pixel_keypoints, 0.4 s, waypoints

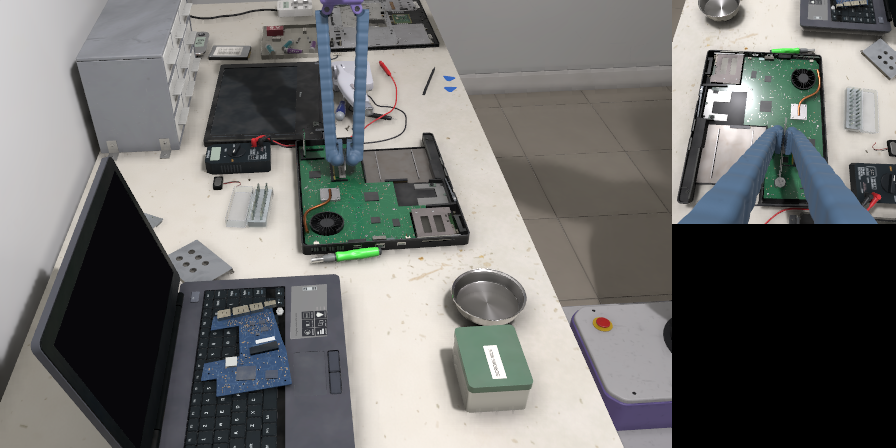R 16 -135 1277, 2 96 29, -100 1 2, 2. Camera 748, -2 -78 -62

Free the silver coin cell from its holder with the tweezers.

R507288503513385500505386500
